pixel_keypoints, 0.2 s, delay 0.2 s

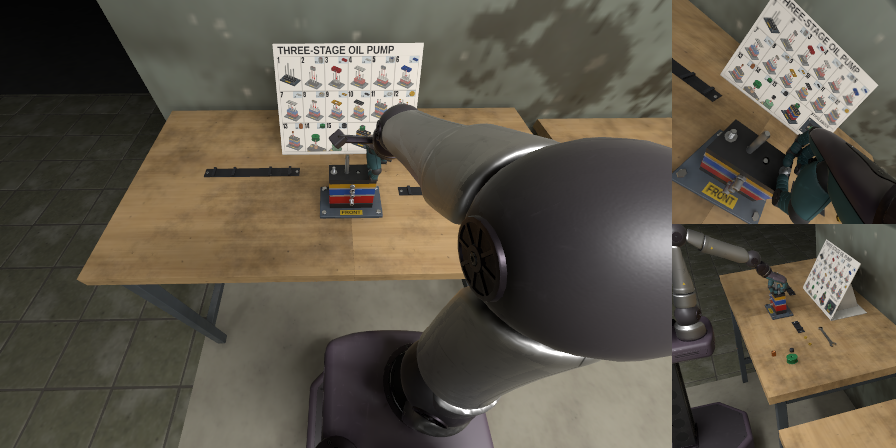R 87 -127 675, 0 57 82, -2 -82 57, 4, tips 17 33 107, 18 59 107, 6 43 67, -10 42 59, -22 40 54. Camera 594, 0 -57 -82

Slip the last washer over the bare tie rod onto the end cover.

R540362501t500499500i500501500m500500500r500500500l501500500
